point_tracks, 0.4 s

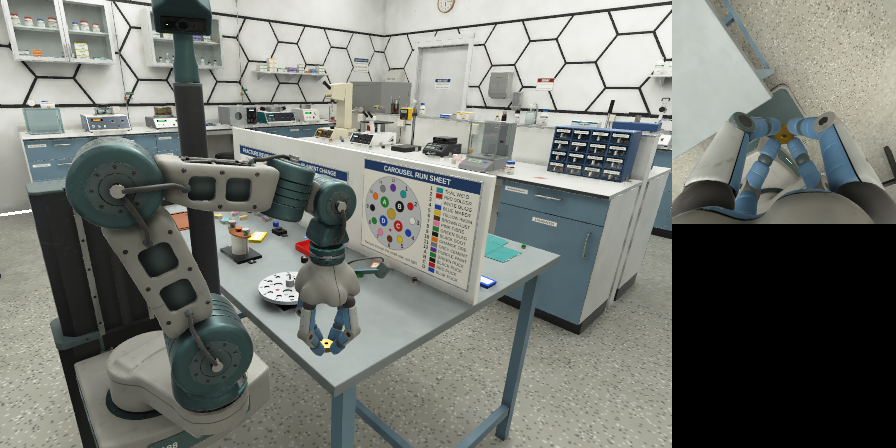R -17 208 698, -1 94 33, -61 25 -75, 20, tips 0 -19 158, 19 0 158, 0 20 158, -20 0 157. Base. Camera 1407, 2 -94 -33
0: (326.1, 279.0, 0.659)
1: (332.5, 334.0, 0.713)
2: (318.5, 344.7, 0.683)
3: (0.000, -0.019, 0.158)
4: (0.019, 0.000, 0.158)
5: (0.000, 0.020, 0.158)
6: (-0.020, 0.000, 0.157)
base: (0.000, 0.000, 0.000)

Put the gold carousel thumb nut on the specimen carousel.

0: (319.2, 266.9, 0.703)
1: (318.8, 320.1, 0.755)
2: (319.5, 327.8, 0.731)
3: (0.001, -0.004, 0.151)
4: (-0.004, -0.002, 0.145)
5: (0.004, -0.003, 0.145)
6: (-0.002, -0.002, 0.148)
